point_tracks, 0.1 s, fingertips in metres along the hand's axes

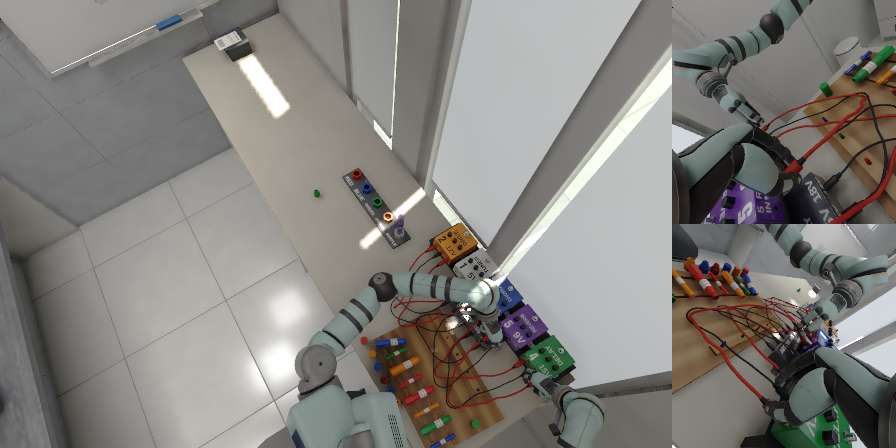R 567 468 1256, 8 42 90, -51 -76 40, 22, tips 12 22 104, 18 56 105, 3 57 105. L 458 348 1319, 7 43 90, -53 -75 40, 9, tips 13 -27 104, 19 -48 105, 4 -49 106. Base. Camera 1509, -8 -42 -90
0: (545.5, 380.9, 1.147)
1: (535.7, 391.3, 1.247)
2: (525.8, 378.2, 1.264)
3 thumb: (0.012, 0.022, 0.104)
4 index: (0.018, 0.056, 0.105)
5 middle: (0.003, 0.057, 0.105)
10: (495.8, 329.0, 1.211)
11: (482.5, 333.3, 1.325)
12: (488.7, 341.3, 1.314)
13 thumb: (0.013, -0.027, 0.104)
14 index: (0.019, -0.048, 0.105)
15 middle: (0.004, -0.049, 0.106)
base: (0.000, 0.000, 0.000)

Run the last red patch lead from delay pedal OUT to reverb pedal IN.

0: (550.0, 379.7, 1.112)
1: (539.3, 390.5, 1.213)
2: (529.6, 377.2, 1.229)
3 thumb: (0.012, 0.023, 0.104)
5 middle: (0.003, 0.056, 0.105)
10: (494.5, 329.8, 1.236)
11: (482.3, 335.5, 1.348)
12: (486.6, 341.0, 1.340)
13 thumb: (0.016, -0.045, 0.098)
14 index: (0.017, -0.036, 0.101)
15 middle: (0.004, -0.044, 0.104)
